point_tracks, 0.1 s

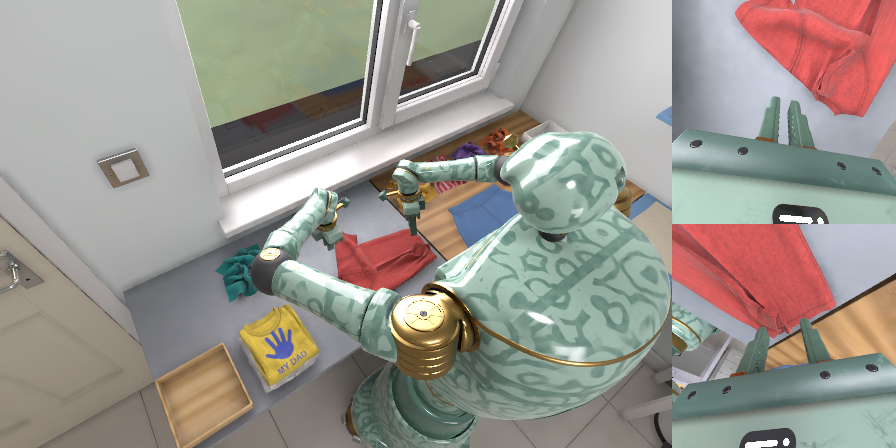R 260 12 1227, 20 79 58, 3 -60 80, 41. L -23 63 1125, 6 56 83, 55 67 -49, 12. Base. Camera 1049, 5 -61 -79
0: (408.7, 197.1, 1.158)
1: (412.9, 232.0, 1.203)
2: (410.4, 221.2, 1.251)
10: (324.3, 221.7, 1.026)
11: (330.5, 247.0, 1.117)
12: (324.9, 239.8, 1.133)
base: (0.000, 0.000, 0.000)

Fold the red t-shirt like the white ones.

0: (411.9, 193.7, 1.179)
1: (415.0, 229.9, 1.210)
2: (411.7, 221.2, 1.263)
